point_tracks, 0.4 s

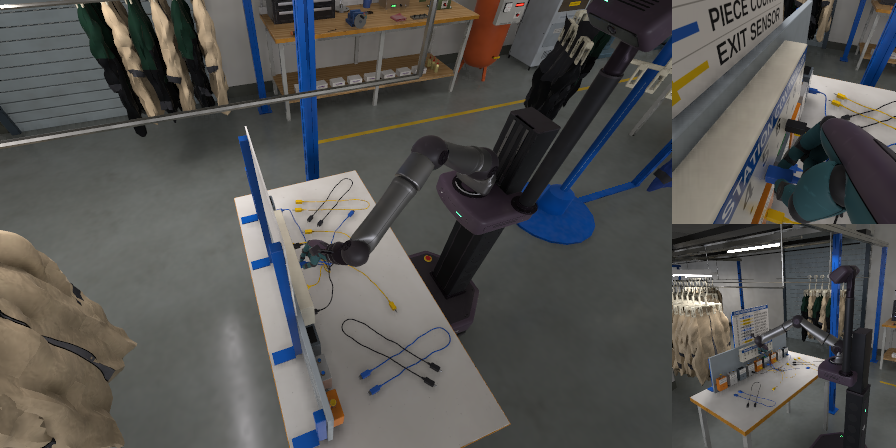R -104 132 1041, -52 67 53, -33 -73 60, 0, tips 12 42 121, 15 66 126, 6 45 62, -10 43 56, -22 41 51. Base. Camera 1087, 1 -65 -76
0: (321.2, 239.9, 0.977)
1: (303.7, 266.4, 1.035)
2: (302.0, 261.4, 1.047)
3: (0.012, 0.042, 0.121)
4: (0.015, 0.066, 0.126)
5: (0.006, 0.045, 0.062)
6: (-0.010, 0.043, 0.056)
7: (-0.022, 0.041, 0.051)
base: (0.000, 0.000, 0.000)

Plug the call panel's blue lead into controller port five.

0: (319.9, 242.0, 0.974)
1: (302.4, 268.8, 1.030)
2: (300.7, 263.9, 1.042)
3: (0.021, 0.074, 0.102)
4: (0.025, 0.016, 0.098)
7: (-0.021, 0.041, 0.051)
